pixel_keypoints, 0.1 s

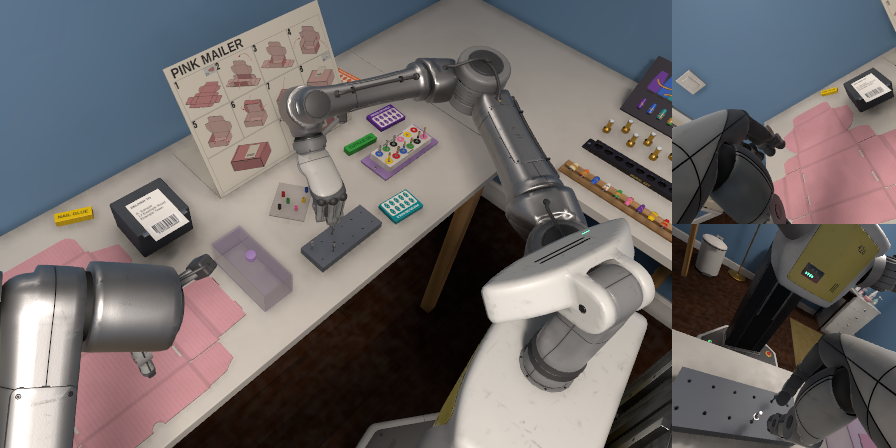R -13 -17 1154, -4 66 75, 42 69 -59, 4, tips 16 36 135, 17 65 136, 7 47 80, -11 44 71. L -270 137 688, -7 62 78, 82 48 -30, 104, tips 9 10 133, 25 -112 135, 6 -113 135, -11 -113 131. Camera 977, 7 -62 -78

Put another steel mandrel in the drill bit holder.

R498426508493485505496493508t500500500i500500500m500500500r500500499 L254586500317706500246625500
